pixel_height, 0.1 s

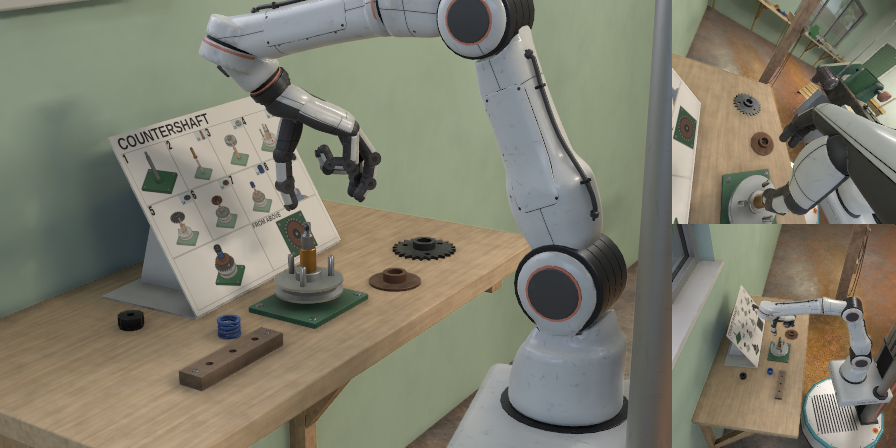R -29 474 1685, 4 100 1, 93 -4 36, 90, tips 22 12 177, 34 124 178, 9 124 178, -14 57 94, -30 55 85. Base. Camera 652, -1 30 95, 100 2 0

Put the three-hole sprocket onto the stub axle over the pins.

R343192165501495500480t500510500i500488500m500488500r500500500l500500499 B500500500
